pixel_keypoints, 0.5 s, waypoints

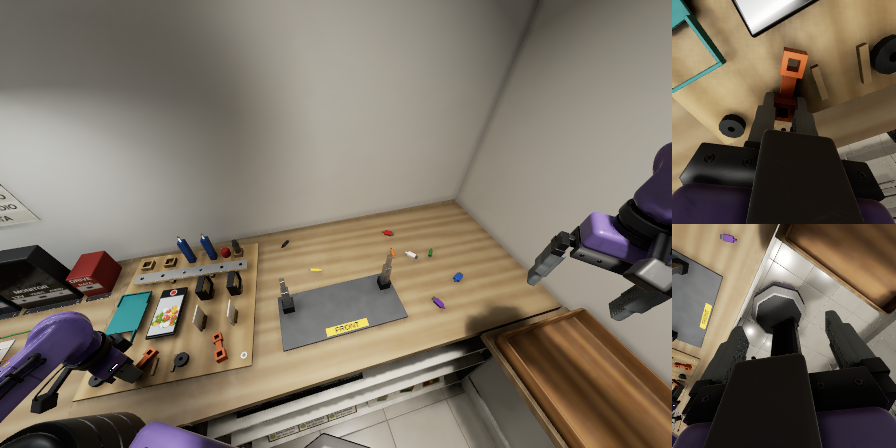R 363 101 367, 0 72 69, 84 38 -40, 94. L -494 355 579, 0 73 69, 90 29 -32, 23. Base. Camera 683, 0 -73 -69

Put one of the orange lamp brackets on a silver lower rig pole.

R805517500 L266668464305706469297694469 B500500500
